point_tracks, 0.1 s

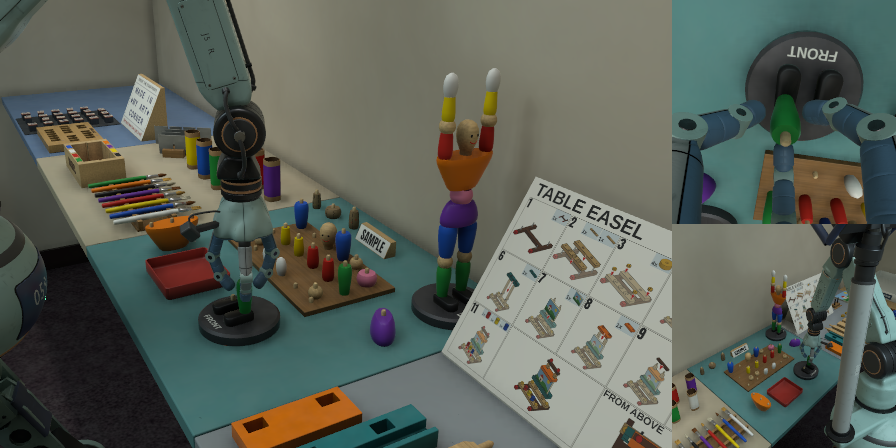R -143 95 1055, -3 92 39, -19 -39 90, 34, tips 0 -25 147, 22 13 146, -22 12 146. Base. Camera 593, 2 -92 -40
0: (241.3, 212.5, 1.007)
1: (244.6, 292.1, 1.030)
2: (242.3, 275.7, 1.079)
3: (0.000, -0.025, 0.147)
4: (0.022, 0.013, 0.146)
5: (-0.022, 0.012, 0.146)
base: (0.000, 0.000, 0.000)

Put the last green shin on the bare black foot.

0: (241.1, 209.0, 1.005)
1: (244.5, 288.9, 1.028)
2: (242.1, 272.5, 1.077)
3: (0.000, -0.025, 0.146)
4: (0.021, 0.013, 0.146)
